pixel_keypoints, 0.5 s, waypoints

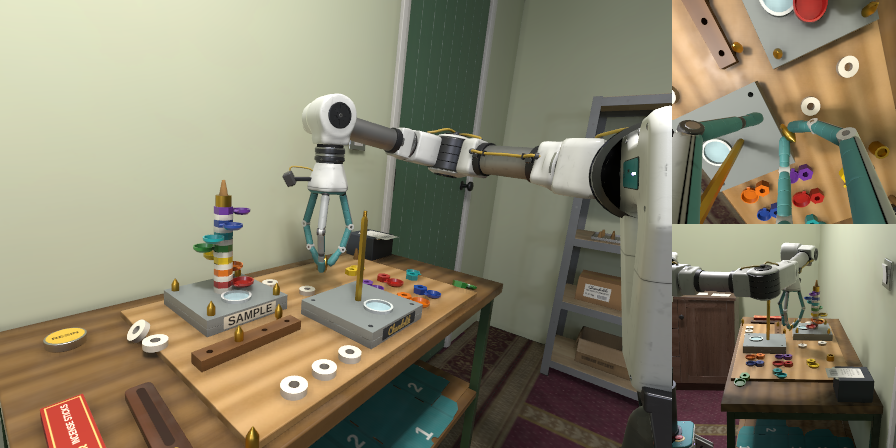R -25 77 712, -6 98 21, 11 -21 97, 30, tips 0 -38 200, 11 6 200, -11 7 201. Base. Camera 310, 7 -98 -18

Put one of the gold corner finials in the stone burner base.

R473527294475601415478579384t500500500i490499497m510499497 B500500500
